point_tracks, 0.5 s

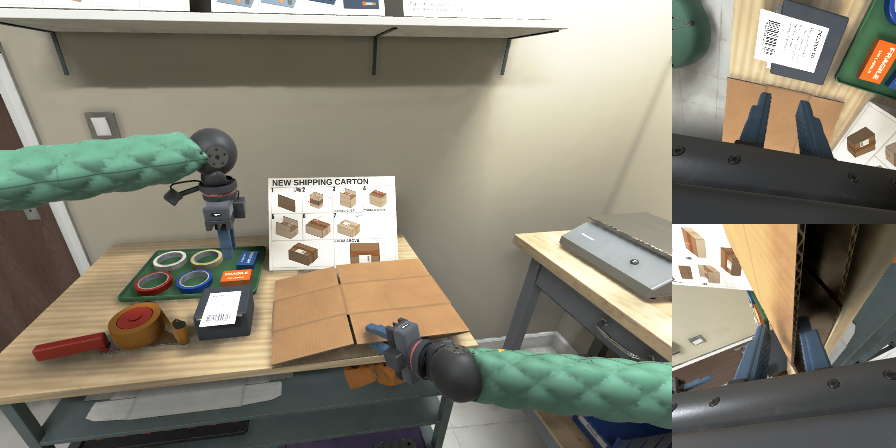R 85 252 691, -58 0 82, 22 96 15, 30. L -230 54 665, 0 90 44, -15 -44 89, 28. Base. Camera 573, 0 -90 -44
0: (415.0, 353.7, 0.593)
1: (370.6, 325.2, 0.687)
2: (375.1, 345.4, 0.695)
10: (219.4, 196.0, 0.612)
11: (230.1, 242.5, 0.686)
12: (226.6, 253.9, 0.643)
base: (0.000, 0.000, 0.000)

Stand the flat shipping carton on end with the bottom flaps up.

0: (415.1, 353.7, 0.593)
1: (372.1, 331.3, 0.690)
2: (373.9, 339.4, 0.693)
10: (219.4, 196.1, 0.612)
11: (230.2, 242.6, 0.686)
12: (226.6, 253.9, 0.644)
